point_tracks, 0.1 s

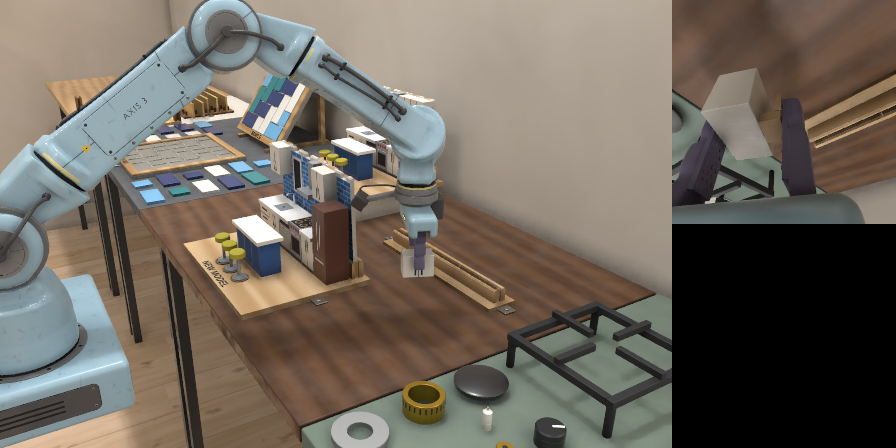R 131 43 1061, 2 92 38, -5 -38 92, 41. Base. Camera 568, -2 -92 -38
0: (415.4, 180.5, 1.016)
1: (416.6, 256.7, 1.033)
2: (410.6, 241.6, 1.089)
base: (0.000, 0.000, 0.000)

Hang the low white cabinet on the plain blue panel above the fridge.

0: (389.4, 149.8, 1.031)
1: (383.8, 224.6, 1.052)
2: (392.1, 213.0, 1.100)
